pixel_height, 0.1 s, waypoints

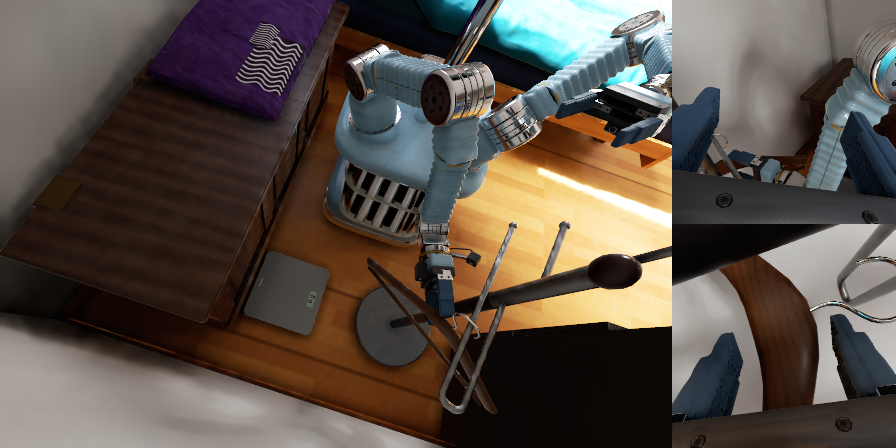R 327 645 70, -9 -13 -99, -12 -98 14, 69. L 491 349 356, -91 7 -40, -34 41 85, 94. Camera 733, 14 91 38, 99 -15 0

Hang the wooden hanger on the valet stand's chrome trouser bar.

R440309085500500500500 L591121385500500500500
